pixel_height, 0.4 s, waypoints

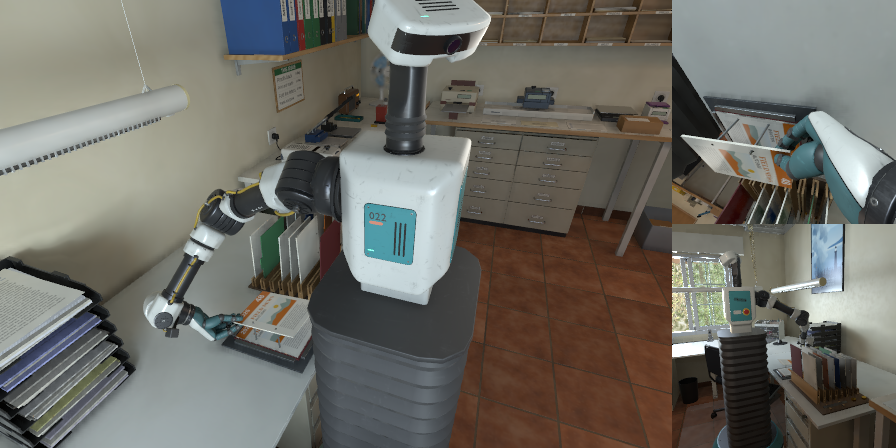R -313 791 793, 92 4 39, -1 100 -9, 0, tips 16 40 124, 21 52 126, 7 53 125, -12 49 122, -26 53 107. Base. Camera 864, -2 51 86, 100 4 0

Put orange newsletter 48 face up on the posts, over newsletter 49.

R239322064500500500500t502532483i498479488m498488493r500497498l500501500 B500500500
